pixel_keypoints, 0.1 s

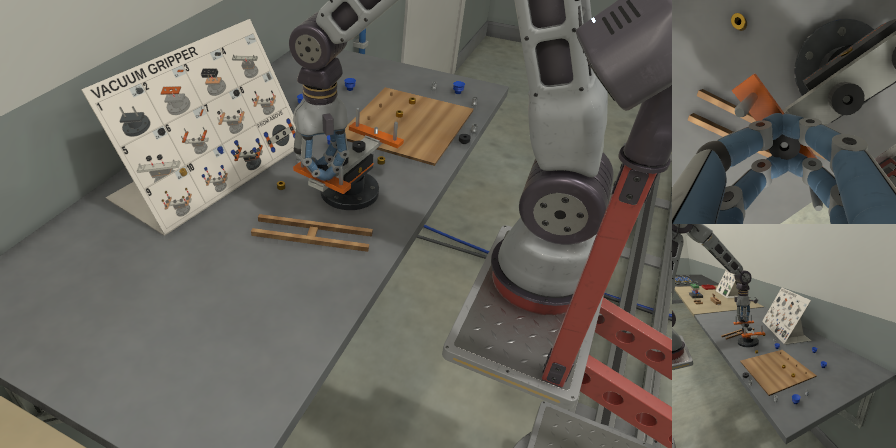R -28 -106 1102, 0 76 65, 94 -21 25, 0, tips 19 -4 146, 18 2 145, -18 6 146, -18 -1 145. Base. Camera 750, 0 -76 -65

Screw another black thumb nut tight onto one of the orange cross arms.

R483332500480417500490414500t499505497i500493496m500490495r500506497 B500500500
